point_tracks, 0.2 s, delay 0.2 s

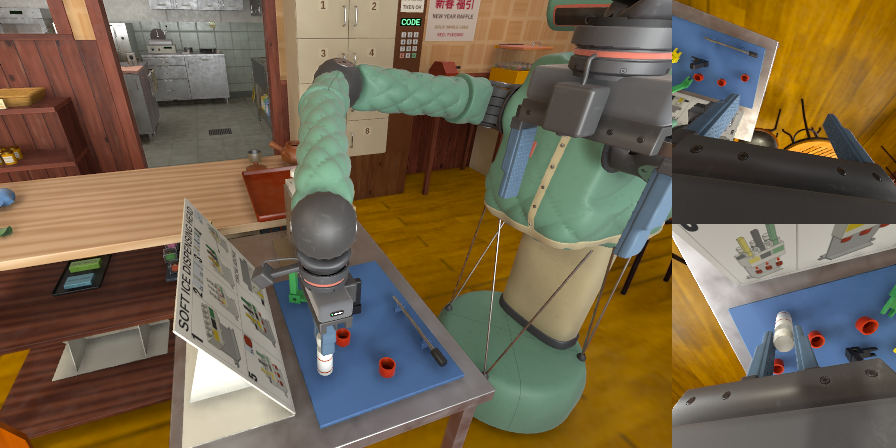R -19 182 555, -1 87 50, -33 -48 82, 24. L 214 -13 331, -1 86 50, 42 46 -78, 110. Base. Camera 519, 1 -87 -50
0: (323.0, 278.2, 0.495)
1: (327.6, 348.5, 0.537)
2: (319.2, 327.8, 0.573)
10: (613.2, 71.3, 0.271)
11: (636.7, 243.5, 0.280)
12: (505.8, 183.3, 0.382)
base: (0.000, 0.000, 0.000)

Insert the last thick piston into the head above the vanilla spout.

0: (320.6, 242.3, 0.498)
1: (323.0, 309.8, 0.550)
2: (319.3, 301.4, 0.566)
10: (613.5, 71.4, 0.270)
11: (637.0, 243.7, 0.280)
12: (506.1, 183.3, 0.382)
